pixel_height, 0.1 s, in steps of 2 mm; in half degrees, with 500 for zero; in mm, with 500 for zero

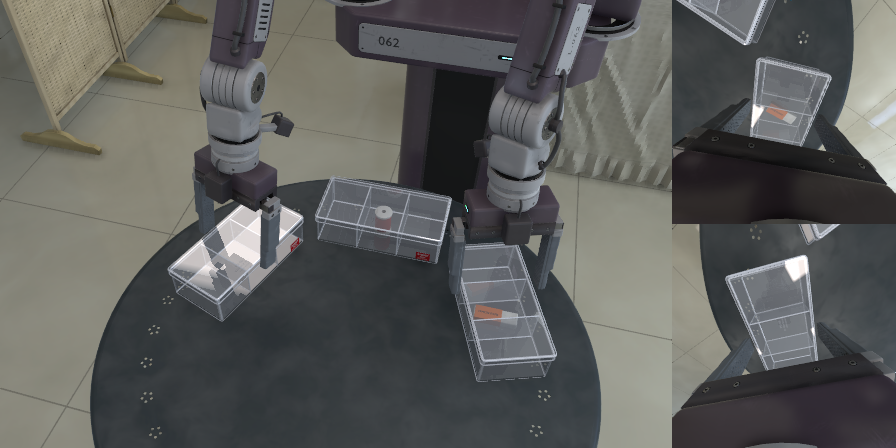R -154 731 659, -9 99 -13, 81 0 -58, 110. L 222 732 582, 1 99 -15, 100 0 7, 110. Camera 1511, -1 73 69, 100 1 0

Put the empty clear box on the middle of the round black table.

R237246383500500500500 L494285382500500500500
